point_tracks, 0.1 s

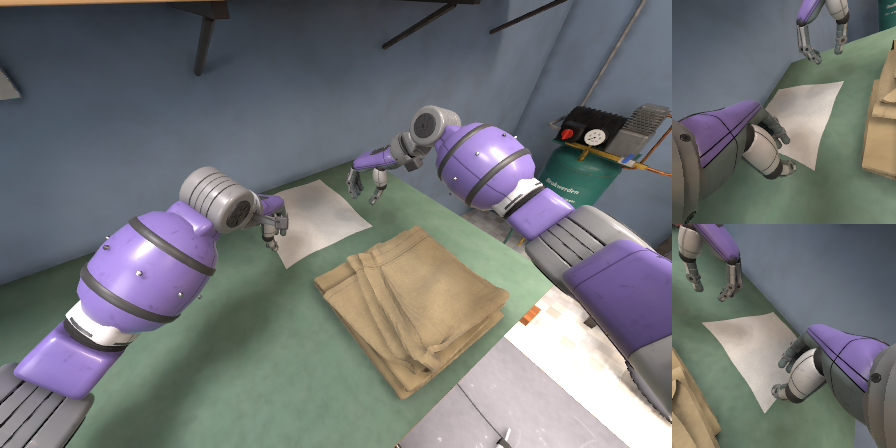R 67 -67 640, -7 72 69, -86 -40 33, 28, tips 14 25 125, 21 68 125, 4 68 125, -13 68 122. L -124 29 564, 1 69 72, -14 72 -68, 28, tips 15 -25 125, 21 -68 125, 4 -69 125, -13 -68 122. Base. Head -18 42. Camera 496, 0 -74 -67
0: (371.3, 149.6, 0.556)
1: (371.9, 198.7, 0.632)
2: (354.2, 191.4, 0.647)
3: (0.014, 0.025, 0.125)
4: (0.021, 0.068, 0.125)
5: (0.004, 0.068, 0.125)
6: (-0.013, 0.068, 0.122)
10: (264.8, 193.0, 0.478)
11: (273.0, 245.6, 0.548)
12: (279.5, 228.6, 0.581)
13: (0.015, -0.025, 0.125)
14: (0.021, -0.068, 0.125)
15: (0.004, -0.069, 0.125)
16: (-0.013, -0.068, 0.122)
base: (0.000, 0.000, 0.000)
head: (-0.316, 0.734)

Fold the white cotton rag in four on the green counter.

0: (370.2, 157.3, 0.585)
1: (371.0, 203.4, 0.661)
2: (354.0, 196.2, 0.677)
3: (0.015, 0.025, 0.125)
4: (0.021, 0.067, 0.125)
10: (271.0, 197.3, 0.497)
11: (278.3, 247.5, 0.568)
12: (284.2, 230.8, 0.600)
16: (-0.013, -0.069, 0.122)
head: (-0.314, 0.732)
